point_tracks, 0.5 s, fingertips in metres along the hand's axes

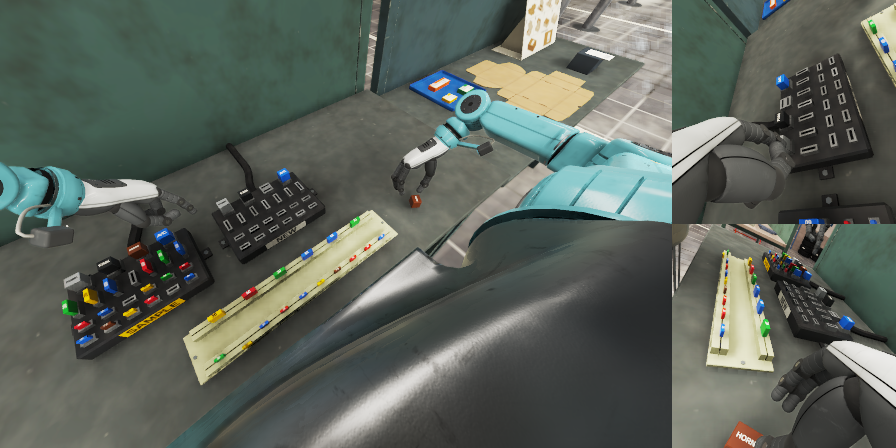R 208 -97 621, -2 74 68, -100 4 -6, 36, tips 15 22 124, 24 73 126, 6 72 126. L -332 11 425, -6 64 76, -37 70 -61, 0, tips 33 -78 95, 29 -110 122, 6 -40 64. Base. Camera 529, 0 -54 -84
0: (421.9, 145.9, 0.540)
1: (419.6, 187.6, 0.623)
2: (400.0, 188.1, 0.619)
3 thumb: (0.015, 0.022, 0.124)
4 index: (0.024, 0.073, 0.126)
5 middle: (0.006, 0.072, 0.126)
10: (116.2, 178.6, 0.333)
11: (155.4, 232.7, 0.418)
12: (164.4, 225.2, 0.431)
13 thumb: (0.033, -0.078, 0.095)
14 index: (0.029, -0.110, 0.122)
15 middle: (0.006, -0.040, 0.064)
base: (0.000, 0.000, 0.000)

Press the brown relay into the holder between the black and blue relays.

0: (427.3, 147.0, 0.544)
1: (425.2, 188.1, 0.626)
2: (406.0, 189.4, 0.622)
3 thumb: (0.015, 0.021, 0.124)
4 index: (0.024, 0.073, 0.125)
5 middle: (0.007, 0.073, 0.126)
10: (116.4, 178.6, 0.333)
11: (155.5, 232.7, 0.419)
12: (164.4, 225.2, 0.431)
14 index: (0.029, -0.109, 0.122)
15 middle: (0.005, -0.040, 0.064)
